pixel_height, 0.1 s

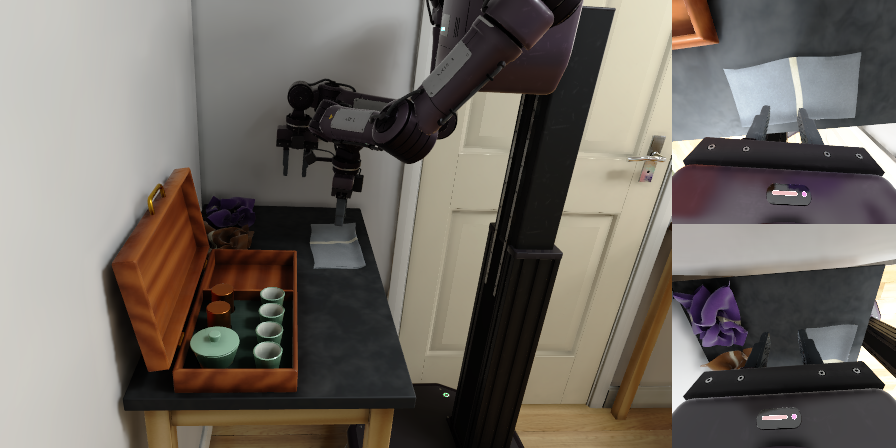R -86 460 1346, -5 100 0, 99 5 9, 40. L 42 512 1168, -4 100 -1, 13 2 99, 39. Base. Camera 600, 3 41 91, 100 -6 0

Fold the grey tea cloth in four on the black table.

R288169144500500497500 L337216084501486498500 B500500500
